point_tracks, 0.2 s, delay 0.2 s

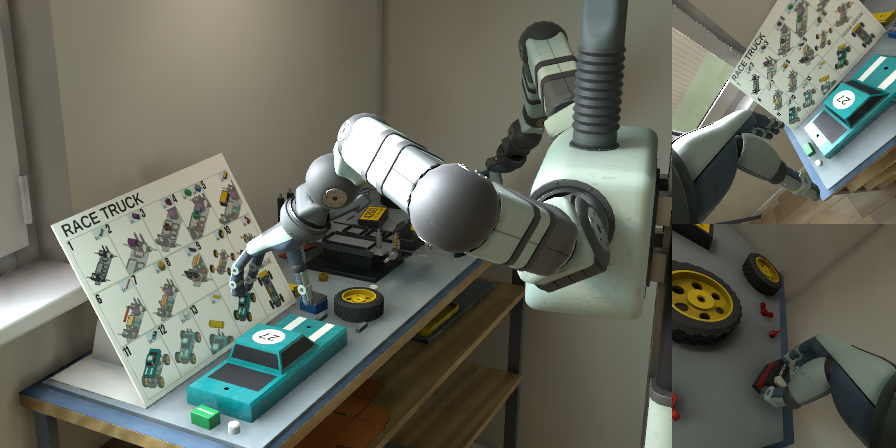R 344 -52 2243, 1 94 35, -45 -31 84, 22, tips 13 15 104, 12 61 105, 5 36 60, -9 34 53. L -81 93 1366, 1 94 35, 88 16 -44, 81, tips 13 10 103, 18 -89 104, 3 -89 105, -11 -90 102. Base. Camera 772, -1 -94 -35
0: (491.1, 148.2, 2.201)
1: (494.2, 202.6, 2.225)
2: (483.4, 197.2, 2.260)
3: (0.013, 0.015, 0.104)
4: (0.012, 0.061, 0.105)
5: (0.005, 0.036, 0.060)
6: (-0.009, 0.034, 0.053)
10: (273.0, 207.9, 1.325)
11: (307.5, 298.0, 1.344)
12: (244.4, 284.1, 1.389)
13: (0.013, 0.010, 0.103)
14: (0.018, -0.089, 0.104)
15: (0.003, -0.089, 0.105)
16: (-0.011, -0.090, 0.102)
base: (0.000, 0.000, 0.000)

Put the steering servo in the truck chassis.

0: (491.9, 136.0, 2.192)
1: (493.0, 189.8, 2.223)
2: (486.1, 186.5, 2.245)
3: (0.015, 0.037, 0.099)
4: (0.016, 0.040, 0.099)
5: (0.005, 0.037, 0.055)
6: (-0.009, 0.034, 0.050)
10: (273.0, 207.9, 1.325)
11: (307.6, 298.0, 1.344)
12: (244.4, 284.1, 1.389)
